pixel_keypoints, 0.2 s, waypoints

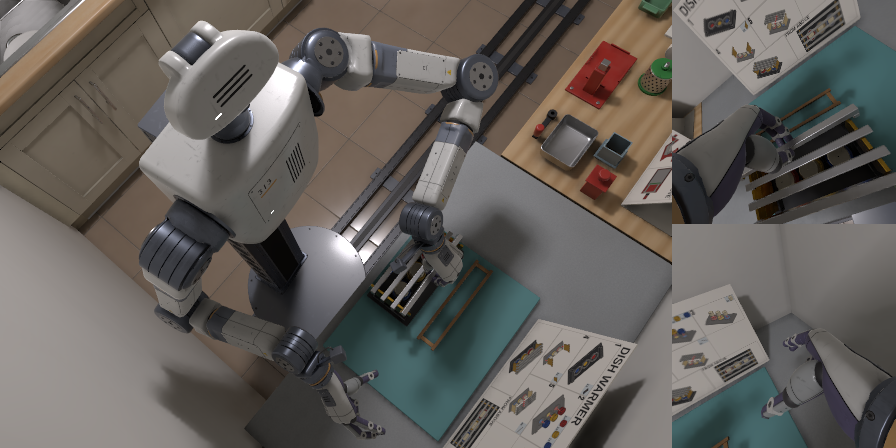R 83 375 1153, 77 17 62, 5 95 -32, 96, tips 15 -11 123, 23 104 125, 7 105 125, -10 40 66, -22 39 60. L 232 119 1316, -10 26 96, -79 -60 8, 7, tips 15 -37 124, 23 -58 125, 6 -58 125, -10 -42 56, -22 -42 51. Base. Camera 1421, -9 -34 -94

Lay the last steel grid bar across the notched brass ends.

R494767500536722500540808500t500499500i500500500m500500500r500500500l500500500 L608560508591570507597577507t503480491i498511496m500509495r500501501l500500500 B500500500
